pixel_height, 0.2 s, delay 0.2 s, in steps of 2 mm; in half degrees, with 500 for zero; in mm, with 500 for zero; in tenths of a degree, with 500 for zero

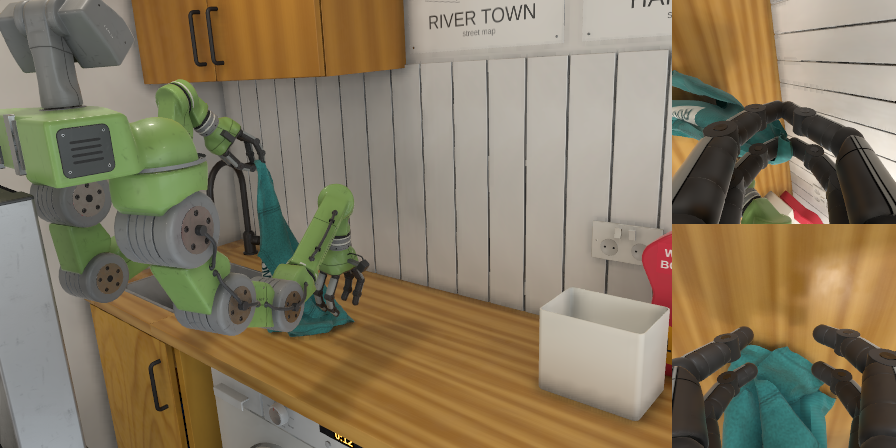R -33 566 1343, -4 99 11, -70 6 -71, 49, tips 18 -33 147, 18 33 147, -18 33 147, -18 -33 147. L -224 243 1515, 56 69 47, 57 -73 39, 0, tips 18 3 147, 18 -6 149, -18 -5 148, -18 10 148. Base. Camera 1567, -2 27 96, 100 8 0

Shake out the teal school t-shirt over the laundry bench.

R338304497498504500488t500508498i500489498m500489498r500511498 L253161662500500500501t500473483i500540472m500537474r500462475 B500500500
